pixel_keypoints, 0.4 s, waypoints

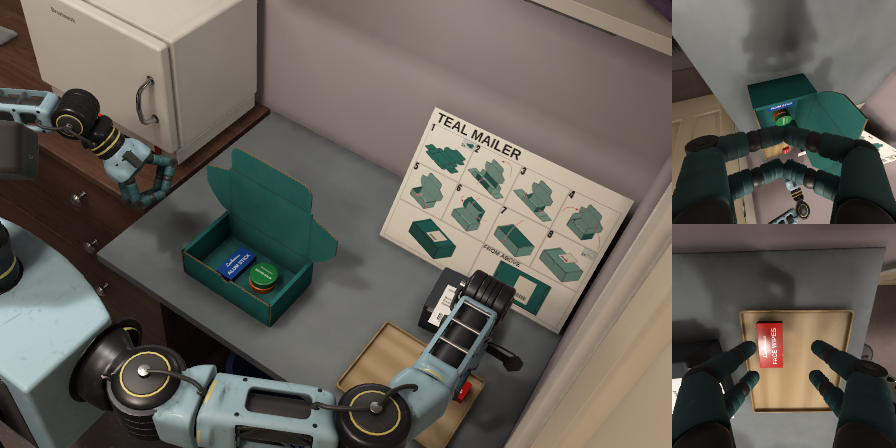R 207 258 1212, -9 67 74, -57 57 -59, 56, tips 19 -36 131, 19 36 131, -19 36 131, -19 -36 131. L -322 -53 1318, 56 62 55, 55 -78 30, 0, tips 19 6 108, 19 -7 109, -19 -7 109, -19 6 108. Base. Camera 1139, 9 -67 -74

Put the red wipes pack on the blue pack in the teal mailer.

R622694543622714547594779533t500483500i500517500m500517500r500483500 L284394500t500499499i500502499m500502499r500499499
